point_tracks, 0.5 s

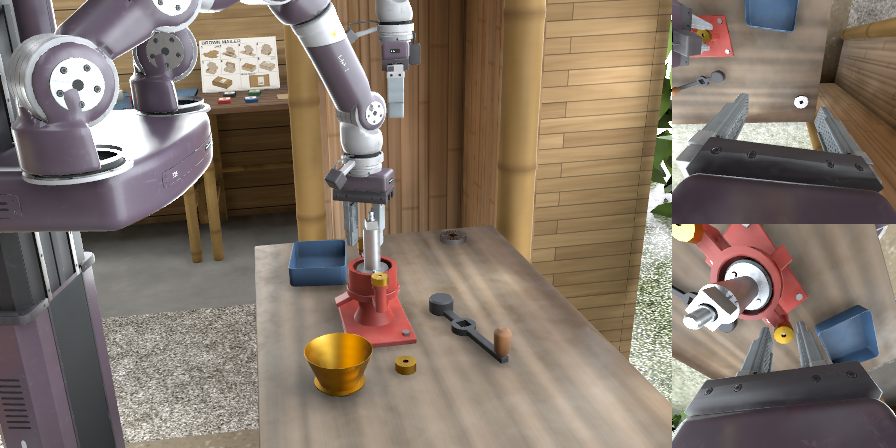R 51 25 1156, 5 94 35, -93 -9 35, 35. L 114 -226 1273, 4 94 35, 8 -35 93, 94. Base. Camera 552, -5 -94 -35
0: (362.0, 170.7, 1.114)
1: (379.3, 238.7, 1.147)
2: (349.1, 235.7, 1.166)
10: (394.1, 40.2, 1.231)
11: (394.7, 99.6, 1.326)
12: (394.9, 110.8, 1.220)
base: (0.000, 0.000, 0.000)

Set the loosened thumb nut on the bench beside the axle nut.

0: (362.7, 171.1, 1.115)
1: (365.0, 243.6, 1.131)
2: (363.8, 231.8, 1.183)
10: (394.2, 40.3, 1.231)
11: (394.7, 99.6, 1.326)
12: (395.0, 110.8, 1.220)
